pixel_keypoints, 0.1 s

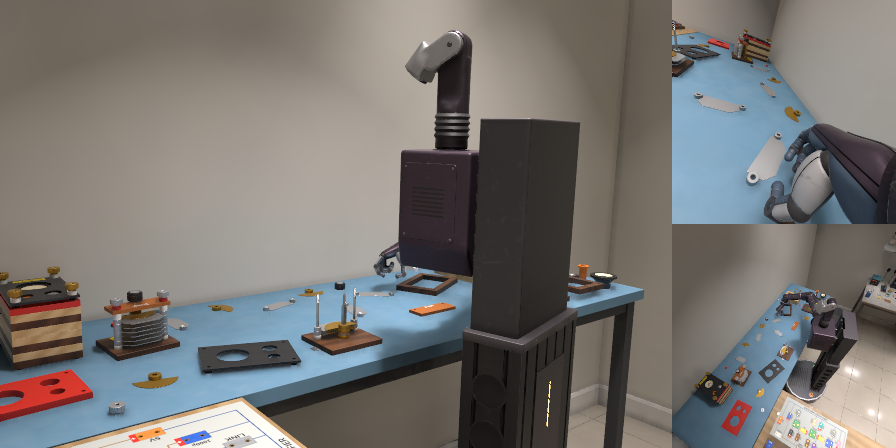R 155 157 1753, -7 98 -20, -100 -7 0, 17, tips 14 19 91, 14 60 92, 5 36 63, -8 34 56, -18 33 50. Base. Camera 455, 1 -99 -15

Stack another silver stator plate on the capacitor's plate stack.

R556528492561591492545588492t500500500i500500500m500500500r500500500l501499500
